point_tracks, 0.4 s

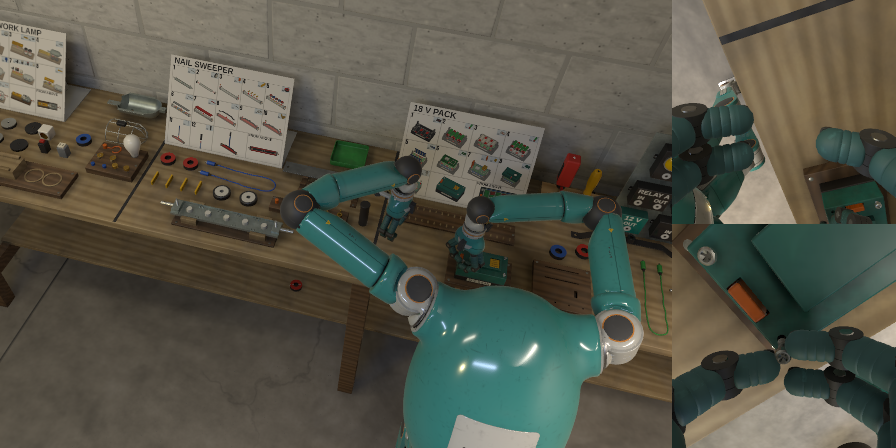R 359 115 1776, -6 64 76, 67 59 -45, 2, tips 0 -11 129, 12 9 131, -12 7 130. L 164 16 1726, -6 64 76, 56 -61 56, 33, tips 0 26 129, 12 -24 131, -12 -24 131. Base. Camera 1485, 6 -65 -76
0: (469.7, 236.8, 1.685)
1: (457.4, 260.6, 1.781)
2: (463.2, 265.4, 1.771)
3: (0.000, -0.011, 0.129)
4: (0.012, 0.009, 0.131)
5: (-0.012, 0.007, 0.130)
10: (400.0, 199.9, 1.634)
11: (398.6, 223.0, 1.741)
12: (389.1, 234.8, 1.711)
13: (0.000, 0.026, 0.129)
14: (0.012, -0.024, 0.131)
15: (-0.012, -0.024, 0.131)
base: (0.000, 0.000, 0.000)

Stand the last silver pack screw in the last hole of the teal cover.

0: (468.8, 238.5, 1.688)
1: (456.7, 262.4, 1.784)
2: (462.1, 266.8, 1.775)
3: (0.000, -0.010, 0.129)
4: (0.012, 0.007, 0.130)
10: (400.0, 200.0, 1.634)
11: (398.7, 222.9, 1.741)
12: (389.0, 234.8, 1.711)
